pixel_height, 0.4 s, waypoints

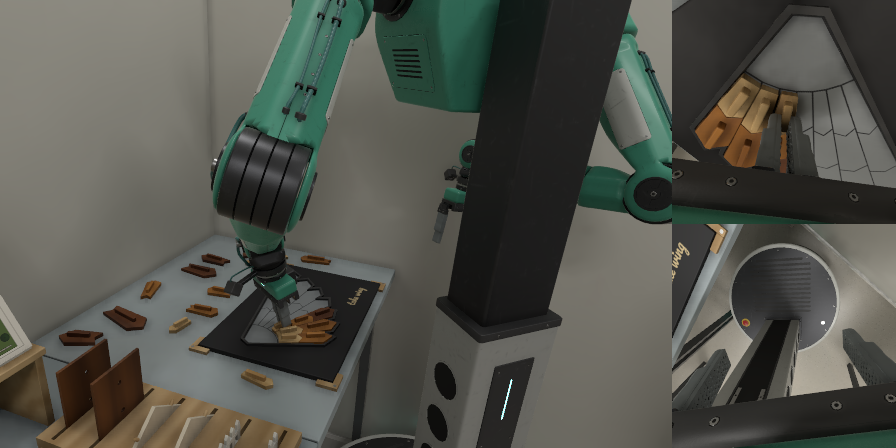R 322 381 995, -13 99 -8, 86 16 48, 110. L -79 522 808, 21 97 15, -60 0 80, 7. Base. Camera 561, 2 34 94, 100 -7 0

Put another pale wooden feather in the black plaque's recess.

R454237179501500499500 L284319035500500500498 B500500499
